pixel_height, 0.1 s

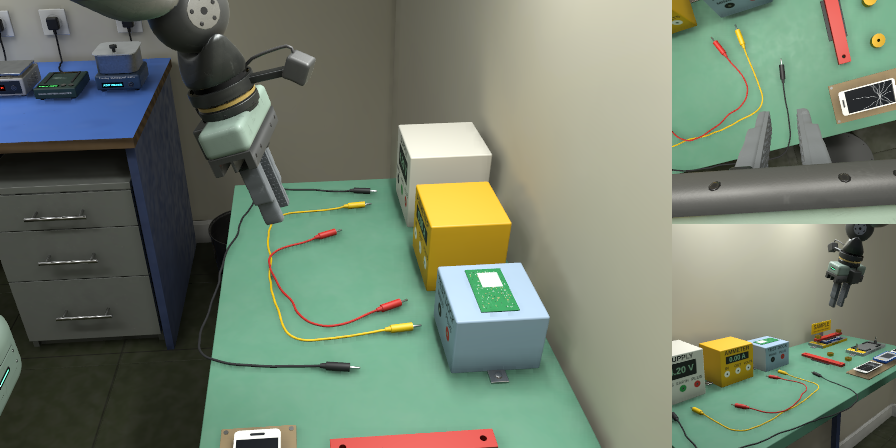R -74 365 620, 31 95 -1, -11 2 -99, 23. Base. Camera 624, -1 53 85, 100 1 0

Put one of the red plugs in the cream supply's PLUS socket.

R281190248501488495500
